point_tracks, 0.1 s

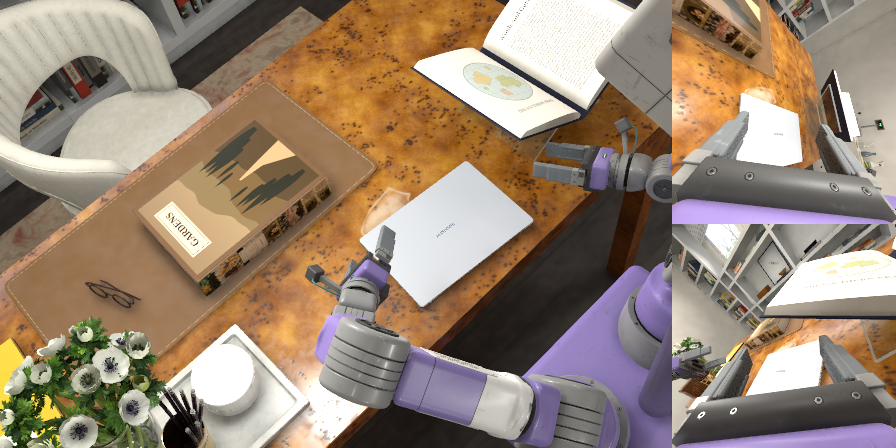R 410 -126 1551, -90 -19 40, 44 -45 78, 94. L 66 51 1477, 18 -54 82, 54 -64 -54, 94. Camera 1458, -17 -52 -84
0: (608.7, 168.5, 1.503)
1: (538.1, 170.1, 1.506)
2: (551.7, 147.7, 1.595)
10: (360.2, 289.8, 1.378)
11: (388.1, 231.1, 1.446)
12: (353.2, 269.4, 1.508)

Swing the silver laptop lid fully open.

0: (595.2, 178.1, 1.528)
1: (525.2, 173.7, 1.539)
2: (543.2, 159.2, 1.630)
10: (361.3, 281.7, 1.416)
11: (387.5, 225.7, 1.487)
12: (357.9, 267.0, 1.547)
